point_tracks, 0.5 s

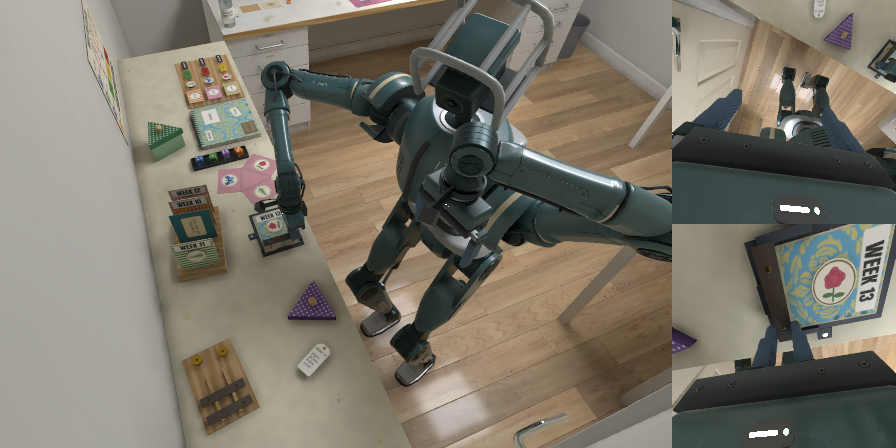R -131 26 1331, -2 62 78, -38 -73 57, 21. L 190 23 789, -2 61 79, -55 -67 50, 110. Base. Camera 1114, 2 -61 -79
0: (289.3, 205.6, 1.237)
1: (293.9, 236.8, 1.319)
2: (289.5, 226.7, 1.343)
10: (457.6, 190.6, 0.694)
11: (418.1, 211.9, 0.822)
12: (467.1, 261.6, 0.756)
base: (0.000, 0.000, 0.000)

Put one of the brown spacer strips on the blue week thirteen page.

0: (290.1, 208.1, 1.244)
1: (293.2, 236.3, 1.332)
2: (291.0, 231.4, 1.343)
10: (457.6, 190.6, 0.694)
11: (418.1, 211.9, 0.821)
12: (467.0, 261.6, 0.756)
